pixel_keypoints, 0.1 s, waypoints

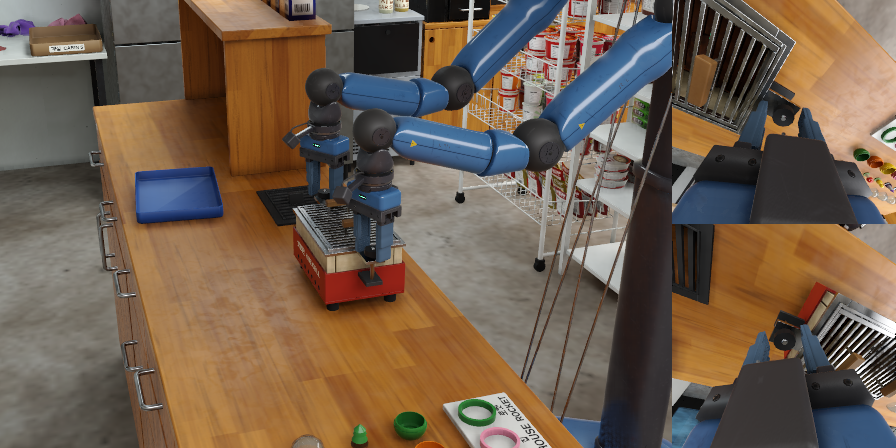R -23 -69 1893, 0 92 40, 79 25 -57, 46. L 67 46 1635, 0 92 40, 63 31 -71, 46. Base. Camera 839, 0 -92 -40

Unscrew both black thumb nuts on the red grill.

R488368500483447494493452506 L536443500541539508531531492 B500500500
